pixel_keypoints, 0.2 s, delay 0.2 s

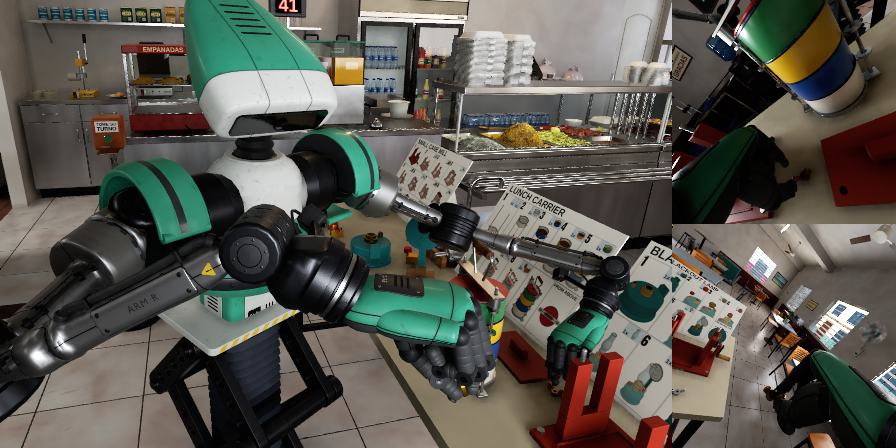R 113 143 451, 40 87 27, 91 -35 -23, 0, tips 15 39 124, 16 54 125, 6 44 68, -10 41 60, -21 40 55. L 429 291 961, -4 98 20, 85 -7 52, 9, tips 15 -30 124, 15 -64 125, 6 -44 74, -10 -40 66, -21 -39 60. Base. Camera 646, 2 -94 -35

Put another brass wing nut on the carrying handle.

R576567500t501504499i501496499m500500500r500500500l500500500 L731642501728728502717734499t500500500i500500500m500500500r500500501l500500500 B500500500
